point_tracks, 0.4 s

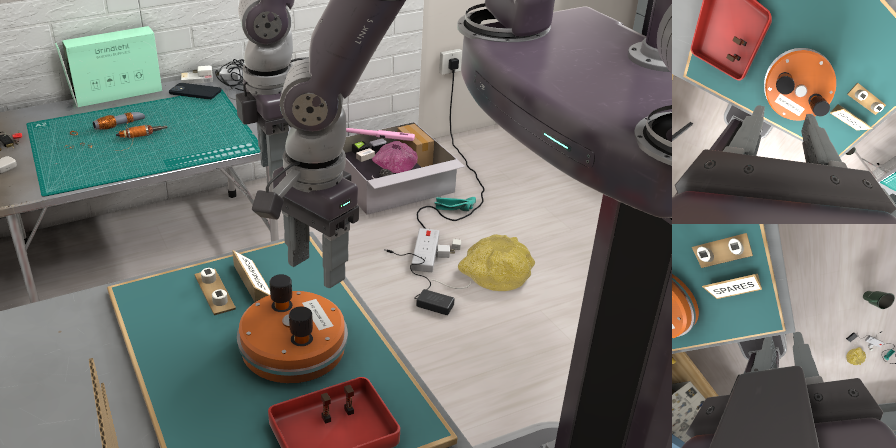R -91 -91 1223, 2 83 56, -40 -51 77, 26. L -24 48 1005, 0 83 56, -72 -39 58, 51. Base. Camera 755, -1 -83 -56
0: (268.4, 86.8, 1.156)
1: (278.7, 168.7, 1.206)
2: (268.3, 154.7, 1.241)
10: (313.6, 177.7, 0.938)
11: (295.1, 250.9, 1.025)
12: (336.3, 275.2, 0.984)
base: (0.000, 0.000, 0.000)

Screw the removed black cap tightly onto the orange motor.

0: (268.4, 86.9, 1.156)
1: (278.5, 168.8, 1.205)
2: (268.0, 154.8, 1.240)
10: (381.0, 201.7, 0.880)
11: (346.1, 287.3, 0.952)
12: (412.3, 293.2, 0.942)
